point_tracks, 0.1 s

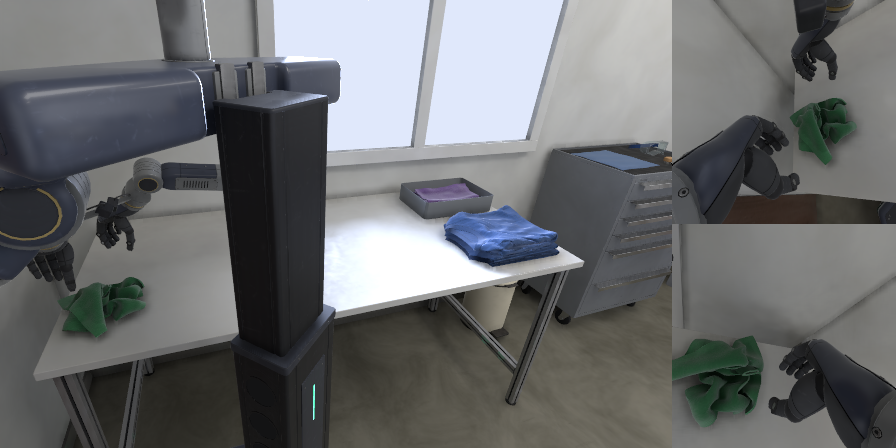R -588 56 1001, -6 89 46, -98 -14 13, 44, tips 15 18 125, 21 76 125, 4 76 126, -12 77 122, -28 79 109. L -579 118 795, -4 89 45, 71 34 -62, 44, tips 15 -17 124, 21 -76 125, 4 -76 125, -13 -77 121, -28 -79 109. Base. Camera 1491, 4 -89 -46
0: (108.8, 203.2, 0.946)
1: (129.1, 245.2, 0.997)
2: (107.9, 241.9, 1.005)
3: (0.015, 0.018, 0.125)
4: (0.021, 0.076, 0.125)
5: (0.004, 0.076, 0.126)
6: (-0.012, 0.077, 0.122)
7: (-0.028, 0.079, 0.109)
10: (48.9, 228.5, 0.740)
11: (70.3, 284.4, 0.775)
12: (62.7, 271.4, 0.814)
13: (0.015, -0.017, 0.124)
14: (0.021, -0.076, 0.125)
15: (0.004, -0.076, 0.125)
16: (-0.013, -0.077, 0.121)
17: (-0.028, -0.079, 0.109)
base: (0.000, 0.000, 0.000)

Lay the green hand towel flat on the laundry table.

0: (109.1, 203.0, 0.945)
1: (129.4, 245.1, 0.996)
2: (108.2, 241.7, 1.004)
3: (0.015, 0.017, 0.125)
10: (49.3, 228.4, 0.739)
11: (70.7, 284.3, 0.774)
12: (63.0, 271.2, 0.813)
15: (0.004, -0.077, 0.125)
16: (-0.012, -0.077, 0.121)
base: (0.011, -0.002, 0.031)
